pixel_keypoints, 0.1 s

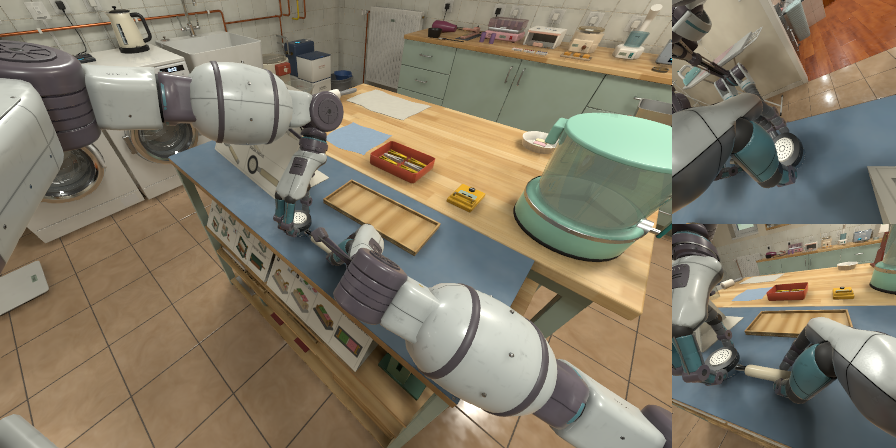R 7 64 637, -48 25 84, 66 -52 54, 7, tips 22 37 153, 24 74 154, 9 55 79. L -95 -16 688, 2 72 70, 38 -65 66, 58, tips 20 -19 153, 34 -98 154, 9 -97 154. Base. Head 24 44. Camera 513, 0 -71 -70

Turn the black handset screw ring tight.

R531525500499544503505536497t500514496i502488496m500500500 L456430498469478490454500509t501486499i499507499m500507499 B500500500 E500500
